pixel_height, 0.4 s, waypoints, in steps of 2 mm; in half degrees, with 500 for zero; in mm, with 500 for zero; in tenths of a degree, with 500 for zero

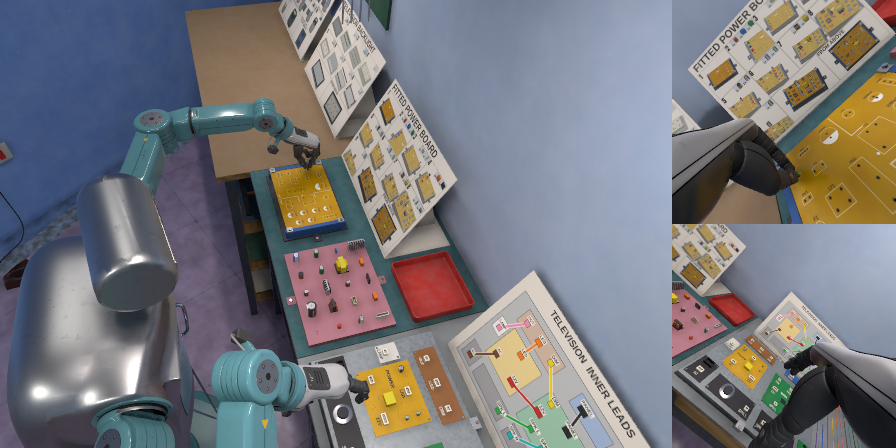R 5 796 296, 0 100 0, 96 0 28, 96, tips 15 -12 123, 21 106 124, 4 106 125. L -50 1010 1085, 5 100 1, -96 5 -28, 0, tips 15 -39 124, 17 -51 125, 7 -44 73. Base. Camera 1916, 3 76 65, 100 -3 0

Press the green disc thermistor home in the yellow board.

L307166447t501494498i501505498m500500498 B500500500
